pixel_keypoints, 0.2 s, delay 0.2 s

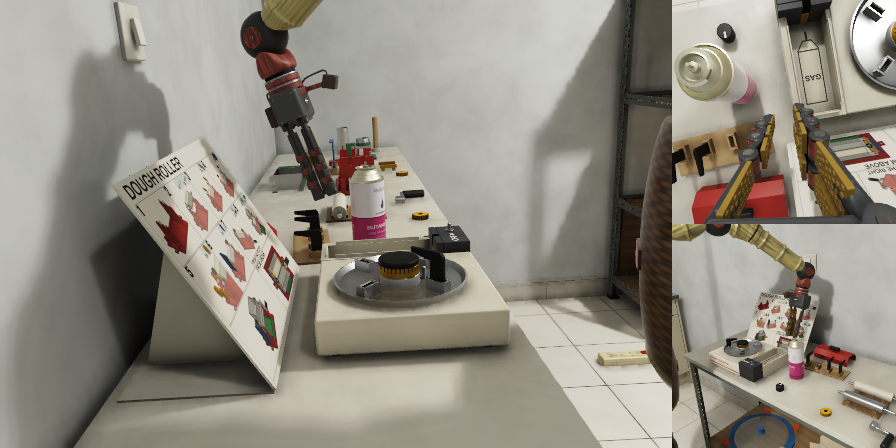R -22 -72 1029, 37 91 20, -14 27 -95, 23. Base. Camera 371, -7 -96 -27

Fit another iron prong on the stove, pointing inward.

R446383563473462566473471568 B500500500
